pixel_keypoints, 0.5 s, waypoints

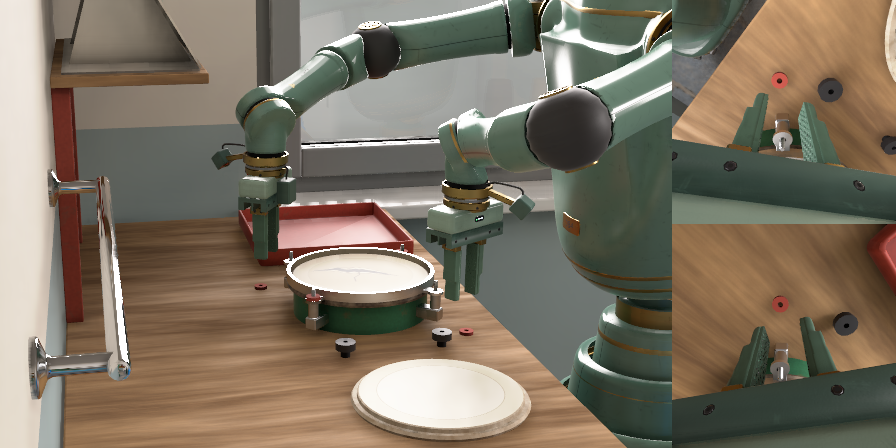R -110 37 1741, -1 96 28, 32 -26 91, 32. L 177 90 1558, -2 96 27, -73 18 -66, 32. Base. Camera 583, 0 -96 -28

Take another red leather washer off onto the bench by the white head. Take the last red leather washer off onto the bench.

R493395495500513496487500495 L556442488536567499573566478 B500500500
